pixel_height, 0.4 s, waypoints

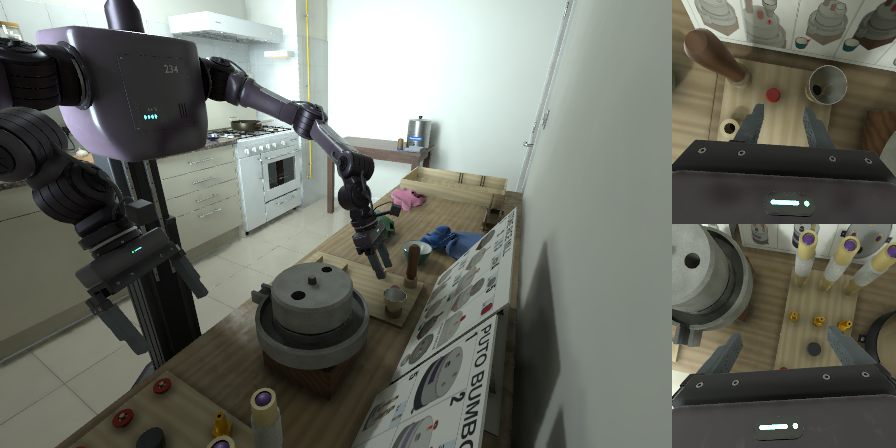R -238 313 356, 48 87 -13, -26 0 -97, 110. L 132 443 686, 40 90 -19, -43 0 -90, 50. Base. Camera 537, 0 42 91, 100 -1 0

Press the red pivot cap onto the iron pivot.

R172313224500500500500 L388271073501479500500 B500500500
